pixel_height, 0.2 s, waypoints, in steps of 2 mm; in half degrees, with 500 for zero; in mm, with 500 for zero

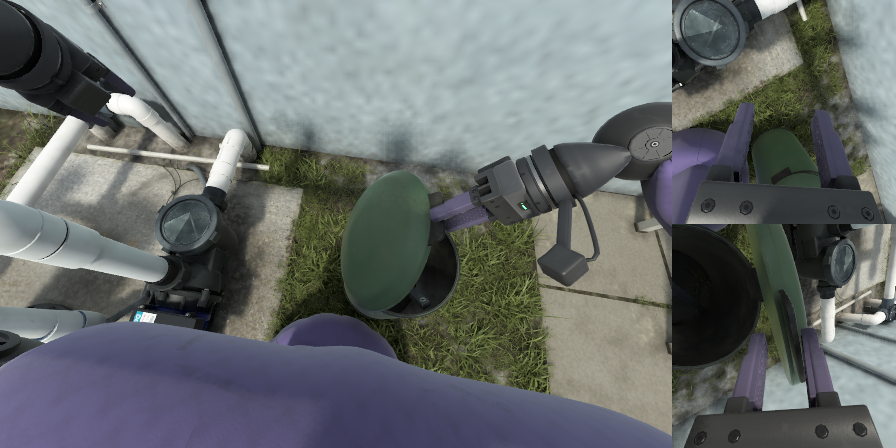R 147 316 128, -66 75 -9, -75 -64 16, 26. L -296 257 269, -11 91 40, 64 -24 73, 44. Camera 902, 0 93 36, 100 0 0

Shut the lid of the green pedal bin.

R471230278504503513500 L108101322500500500500
